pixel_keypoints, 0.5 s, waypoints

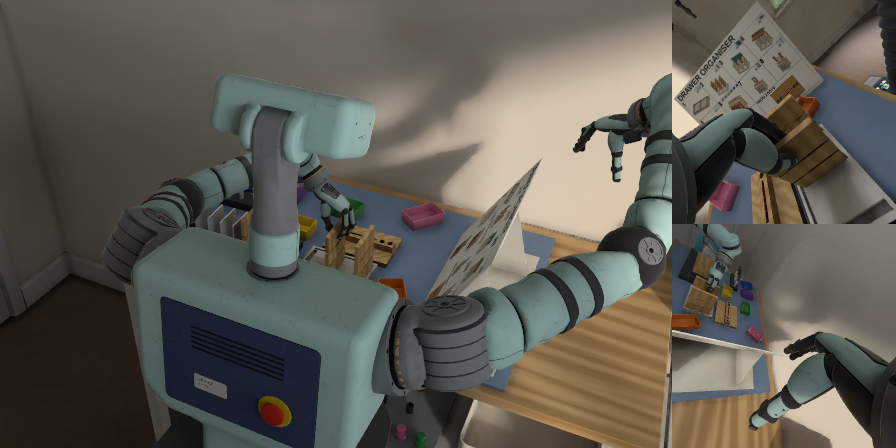R 470 -112 1246, -6 77 64, -43 -60 68, 81, tips 13 -10 103, 18 89 104, 3 90 105. L 1 21 1525, 0 87 50, -93 -19 33, 5, tips 12 -31 105, 17 -48 105, 4 -49 105. Base. Camera 1799, 2 -82 -58

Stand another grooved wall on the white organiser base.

R779318500778429500740384500t500500500i500500500m500500500 L499442501493512501506516500t500503500i500497500m500497500 B500500500
